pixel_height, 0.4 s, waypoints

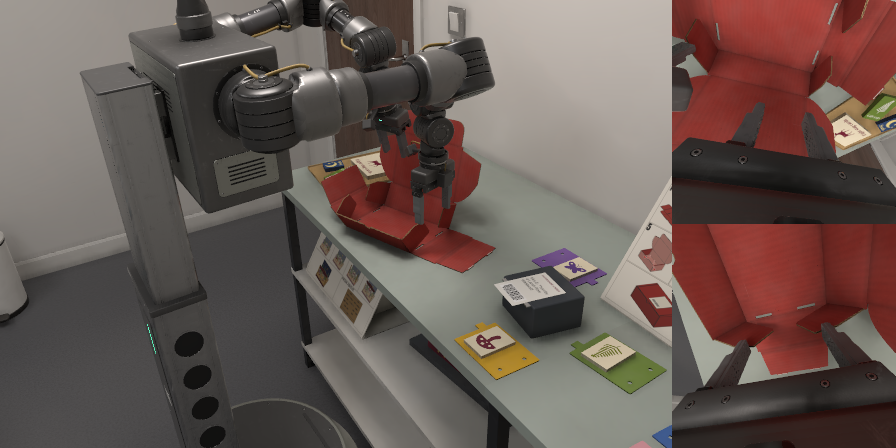R 176 718 1325, -1 100 -2, 71 2 70, 94. L 102 621 1491, 19 96 18, -70 0 71, 50. Base. Camera 809, -4 48 87, 100 8 0

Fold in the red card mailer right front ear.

R432213084499500501501 L405138204503500498500
